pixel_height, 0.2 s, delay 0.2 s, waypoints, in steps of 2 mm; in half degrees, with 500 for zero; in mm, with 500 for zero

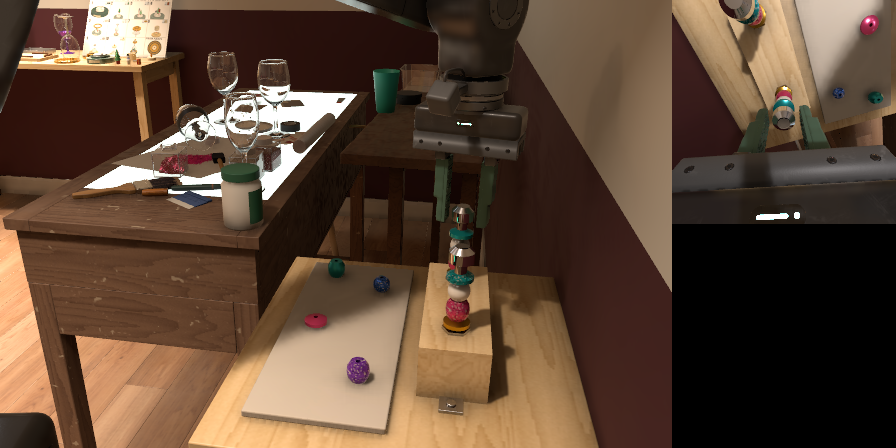R 142 260 658, 0 100 0, -91 0 42, 35. Camera 1204, 0 38 92, 100 0 0

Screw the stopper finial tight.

R462211472501395500500
